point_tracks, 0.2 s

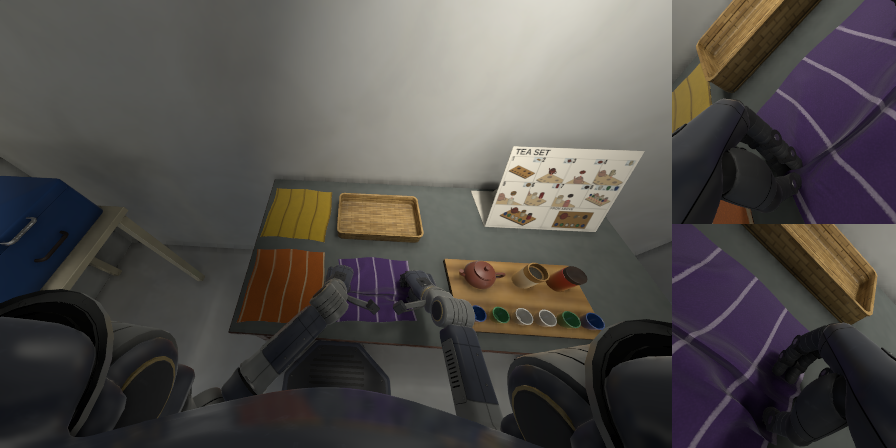R 230 219 727, 0 56 83, -7 -83 56, 32, tips 15 23 124, 24 71 125, 6 70 125, -10 40 66, -21 39 59. L 27 207 735, 0 56 83, -25 80 -54, 0, tips 15 -34 124, 23 -47 125, 6 -47 125, -10 -42 57, -22 -41 52. Base. Head 3 56. Camera 740, 0 -56 -83
0: (417.4, 277.1, 0.628)
1: (408.0, 298.5, 0.713)
2: (404.0, 282.5, 0.742)
3: (0.015, 0.023, 0.124)
4: (0.024, 0.071, 0.125)
5: (0.006, 0.070, 0.125)
6: (-0.010, 0.040, 0.066)
7: (-0.021, 0.039, 0.059)
10: (344.5, 272.2, 0.636)
11: (342.5, 288.9, 0.730)
12: (343.9, 283.1, 0.741)
13: (0.015, -0.034, 0.124)
14: (0.023, -0.047, 0.125)
15: (0.006, -0.047, 0.125)
16: (-0.010, -0.042, 0.057)
17: (-0.022, -0.041, 0.052)
base: (0.000, 0.000, 0.000)
head: (0.050, 0.976)

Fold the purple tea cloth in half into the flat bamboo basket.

0: (417.4, 277.1, 0.628)
1: (407.7, 297.3, 0.715)
2: (404.4, 283.8, 0.740)
3: (0.015, 0.028, 0.124)
4: (0.024, 0.067, 0.125)
5: (0.006, 0.066, 0.125)
10: (344.5, 272.2, 0.636)
11: (342.5, 288.9, 0.730)
12: (343.9, 283.0, 0.741)
13: (0.016, -0.040, 0.123)
14: (0.022, -0.043, 0.124)
15: (0.006, -0.044, 0.124)
16: (-0.010, -0.042, 0.058)
17: (-0.021, -0.040, 0.053)
